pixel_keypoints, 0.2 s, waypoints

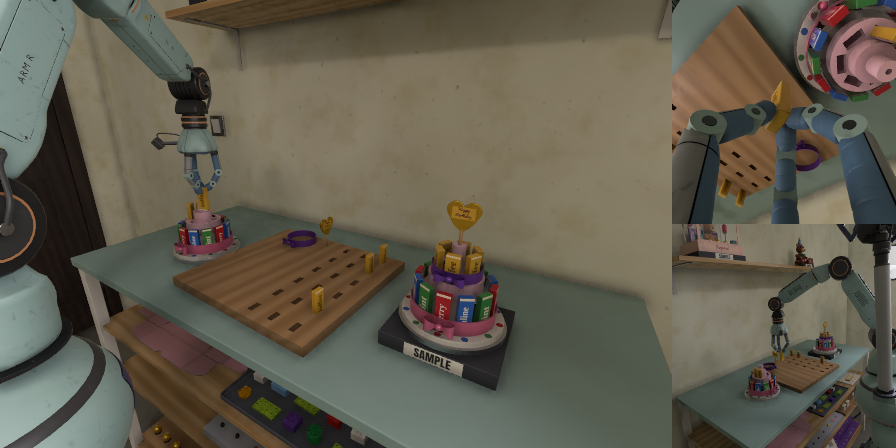R -349 -95 874, 0 95 31, 25 -30 92, 6, tips 0 -16 146, 6 6 143, -7 6 143. Base. Camera 1286, 0 -94 -34

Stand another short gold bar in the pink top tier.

R353372552356440556362439545t500523486i494482491m504483493
